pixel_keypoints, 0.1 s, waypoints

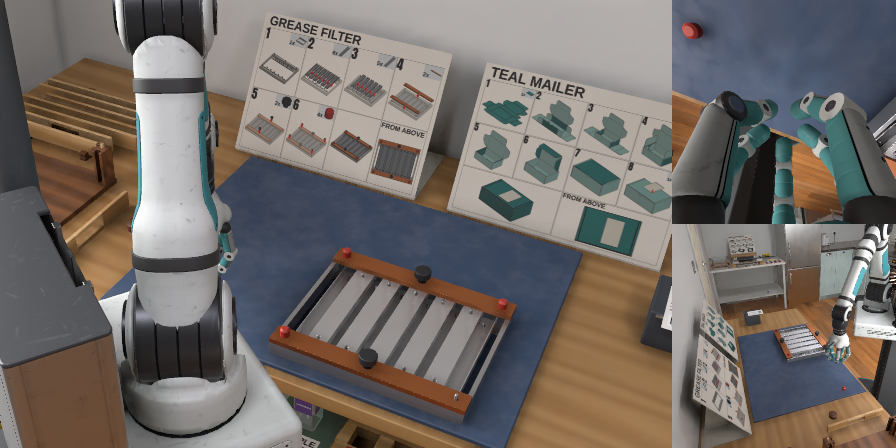R -222 69 1472, -3 81 59, 61 48 -63, 30, tips 0 -23 147, 22 -7 146, 13 18 147, -14 19 146, -22 -7 147. Base. Camera 1833, 4 -80 -59

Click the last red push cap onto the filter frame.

R328448525327525523340545526t500500500i500499501m500499500r500500501l500500500 B500500500
